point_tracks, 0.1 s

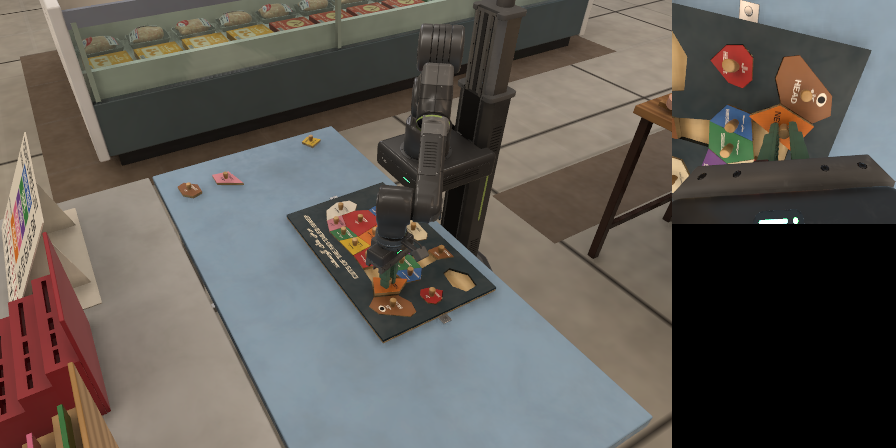R 122 131 1251, 1 77 64, -70 46 -54, 13. Base. Camera 945, -1 -77 -64
0: (389.8, 240.6, 1.174)
1: (391.6, 275.4, 1.260)
2: (382.4, 282.7, 1.242)
base: (0.000, 0.000, 0.000)

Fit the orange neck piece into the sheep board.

0: (389.5, 241.2, 1.177)
1: (389.6, 277.2, 1.259)
2: (384.0, 281.7, 1.248)
